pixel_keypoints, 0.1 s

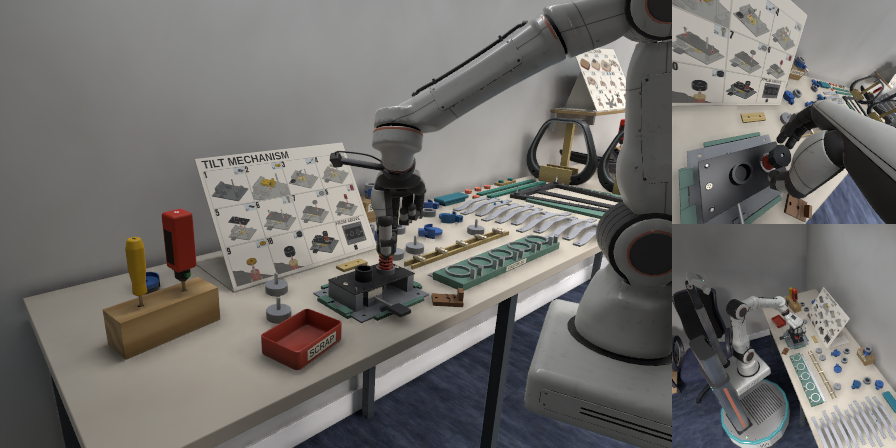R 110 40 1042, 2 95 31, 14 -31 94, 54, tips 21 29 177, 34 104 178, 9 104 178, -14 57 94, -30 55 84. Base. Camera 476, 1 -95 -31

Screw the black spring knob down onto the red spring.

R551445499553533503546518497t500502500i500498500m500498500r500500500l500501499 B500500500
